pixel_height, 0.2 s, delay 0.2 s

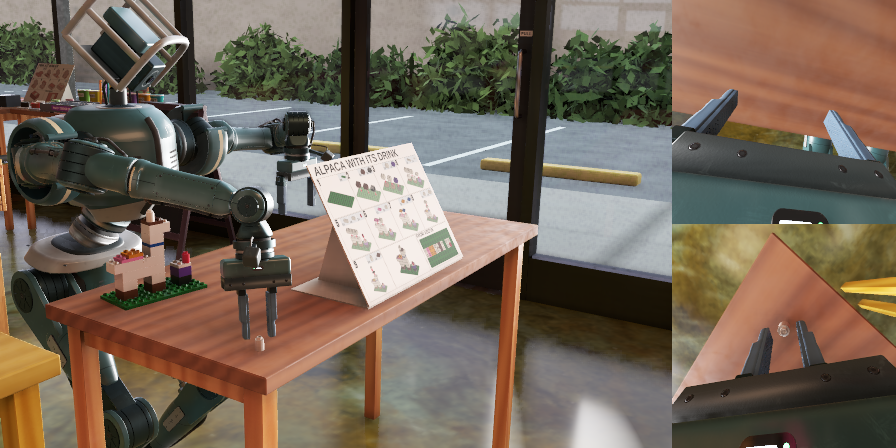R -125 469 1144, 5 98 -17, -96 0 -28, 31. L -97 412 1844, -1 100 1, -57 0 -82, 110. Base. Camera 503, 0 24 97, 100 -1 0

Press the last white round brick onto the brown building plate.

R258337020 L296204091 B500500500
